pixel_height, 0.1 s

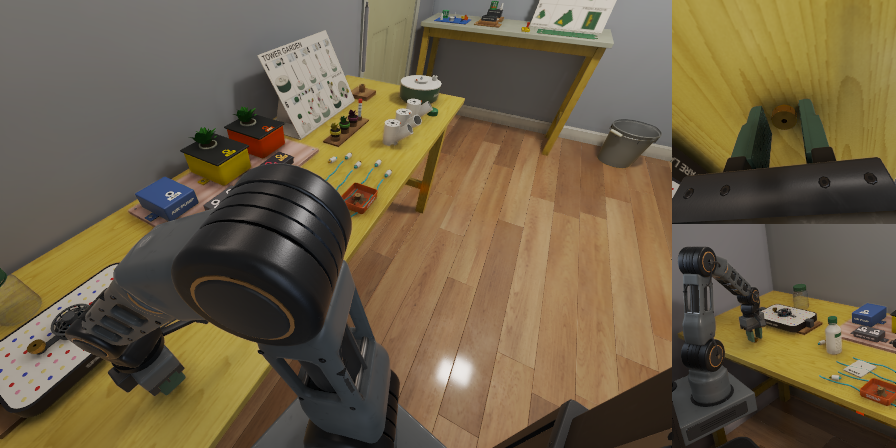R -300 563 204, 0 100 1, 80 1 -61, 30. Base. Camera 588, 0 69 72, 100 0 0

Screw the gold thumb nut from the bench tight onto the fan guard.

R165374025500500500489 B500500500
